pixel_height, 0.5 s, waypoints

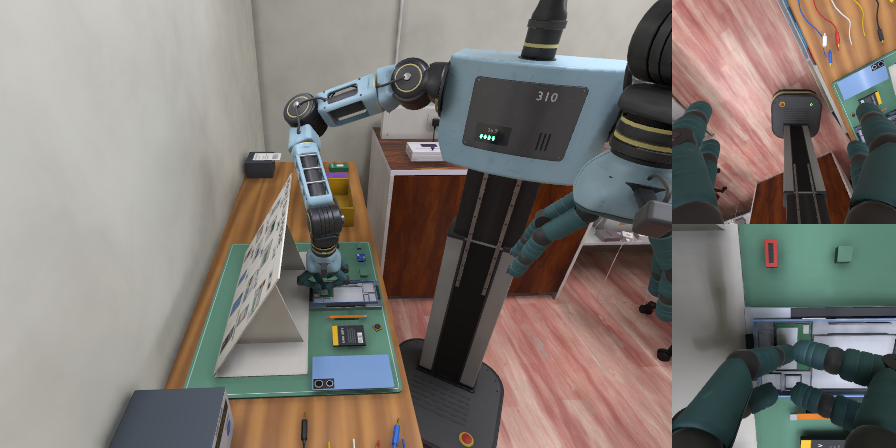R -23 637 699, -2 99 15, 100 1 5, 0, tips 2 3 131, 19 13 106, -19 13 105, -19 -12 105. L 267 245 290, 0 100 0, -89 0 46, 112, tips 19 66 131, 19 -66 131, -19 -66 131, -19 66 131. Base. Camera 676, 1 54 84, 100 -2 0

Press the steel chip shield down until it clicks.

R323281050499500499500t499497502m500501500r500501500 L585274431500500500500 B500500500
